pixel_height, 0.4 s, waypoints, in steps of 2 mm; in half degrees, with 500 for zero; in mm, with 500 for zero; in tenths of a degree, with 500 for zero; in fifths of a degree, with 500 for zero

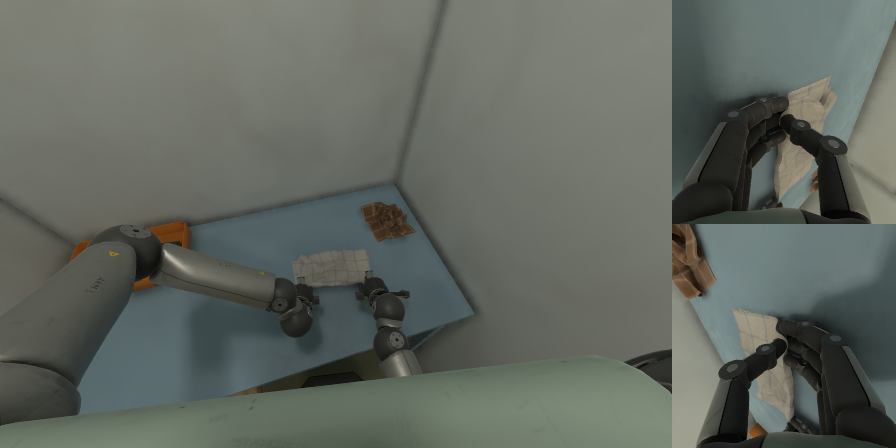R 105 764 333, -8 78 63, 6 63 -77, 0, tips 0 -6 143, 23 5 145, 0 11 147, -23 6 146. L -107 765 314, -7 77 63, -7 -64 77, 0, tips 0 5 143, 23 -4 145, 0 -12 148, -23 -4 145. Base. Head -6 53. Camera 1589, 0 80 61, 100 0 0

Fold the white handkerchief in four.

R367283413473499497509t500491502i500508501m500502500r500508501 L302288412473500497506t500509502i500493502m500500499r500492502 B500500500
